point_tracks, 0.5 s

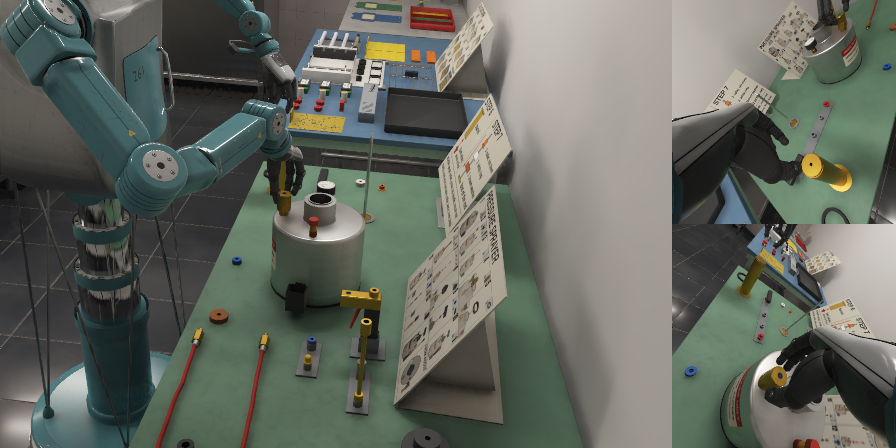R -110 -66 1471, -6 88 46, 48 -38 79, 38, tips 15 20 124, 24 73 125, 6 73 125. L -148 -312 1841, -7 87 48, -81 -33 48, 18, tips 15 -24 124, 15 -70 125, 6 -44 74. Base. Camera 868, 6 -88 -48
0: (284.7, 138.6, 1.416)
1: (275.8, 196.6, 1.449)
2: (290.6, 187.1, 1.494)
3: (0.015, 0.020, 0.124)
4: (0.024, 0.073, 0.125)
5: (0.006, 0.073, 0.125)
10: (280.5, 61.0, 1.783)
11: (273.7, 103.9, 1.850)
12: (284.9, 107.4, 1.831)
13: (0.015, -0.024, 0.124)
14: (0.015, -0.070, 0.125)
15: (0.006, -0.044, 0.074)
base: (0.000, 0.000, 0.000)

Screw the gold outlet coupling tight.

0: (285.3, 138.7, 1.415)
1: (290.7, 196.9, 1.451)
2: (276.8, 186.4, 1.492)
4: (0.024, 0.072, 0.125)
10: (280.7, 61.1, 1.783)
11: (273.9, 103.9, 1.850)
12: (284.9, 107.4, 1.832)
13: (0.016, -0.024, 0.124)
